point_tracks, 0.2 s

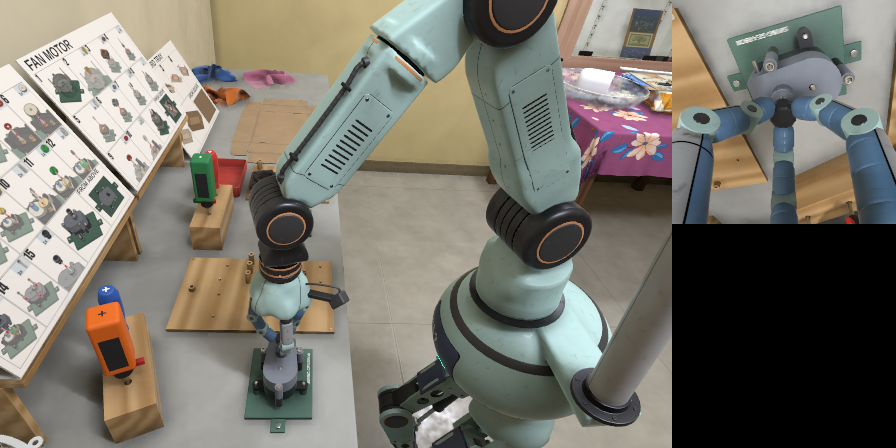R -91 185 685, -8 80 60, -67 40 -62, 15, tips 0 -17 146, 14 7 146, -13 7 146. Base. Camera 671, 8 -80 -60
0: (279.6, 283.6, 0.613)
1: (287.7, 329.5, 0.696)
2: (271.6, 341.6, 0.674)
3: (0.000, -0.017, 0.146)
4: (0.014, 0.007, 0.146)
5: (-0.013, 0.007, 0.146)
base: (0.000, 0.000, 0.000)

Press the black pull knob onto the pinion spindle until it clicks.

0: (279.6, 283.7, 0.613)
1: (288.7, 328.8, 0.697)
2: (270.6, 342.4, 0.673)
3: (0.000, -0.020, 0.146)
4: (0.016, 0.009, 0.146)
5: (-0.015, 0.009, 0.146)
